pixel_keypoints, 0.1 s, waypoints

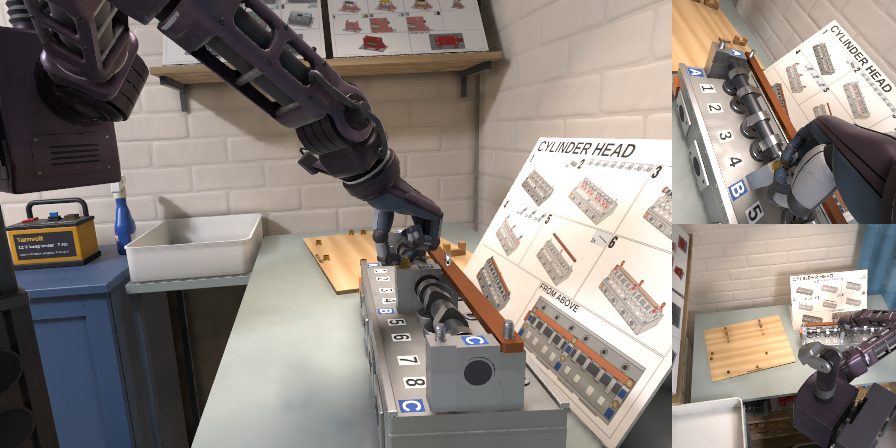R 85 50 536, 5 98 21, 87 -15 48, 4, tips 15 27 90, 15 49 92, 5 38 58, -8 35 52, -18 33 48. Base. Camera 294, -5 -98 -21

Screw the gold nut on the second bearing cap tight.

R566413499558562497576556501t495497499i505503499m500500499r500500499l500500500 B500500500
